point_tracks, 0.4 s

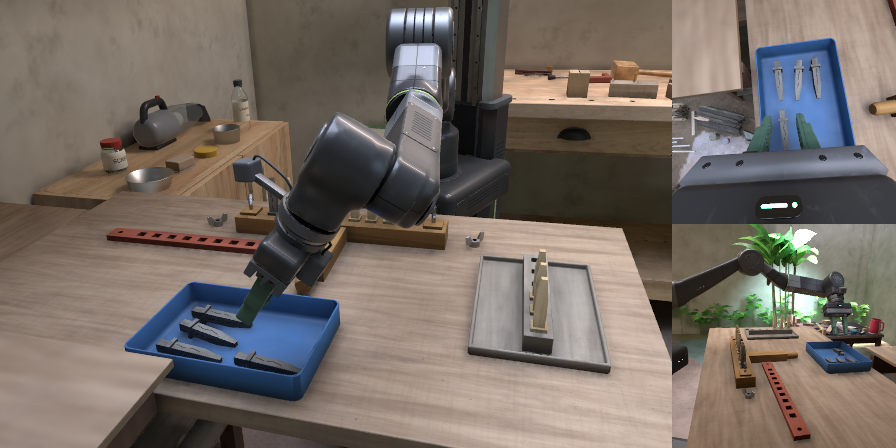R -96 95 689, -47 72 51, 32 -40 86, 34. Base. Camera 469, -4 -91 -41
0: (298.7, 231.5, 0.628)
1: (244.8, 314.5, 0.666)
2: (264.7, 291.1, 0.713)
base: (0.000, 0.000, 0.000)

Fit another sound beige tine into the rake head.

0: (348.0, 173.1, 0.623)
1: (312.7, 266.8, 0.671)
2: (341.2, 249.5, 0.709)
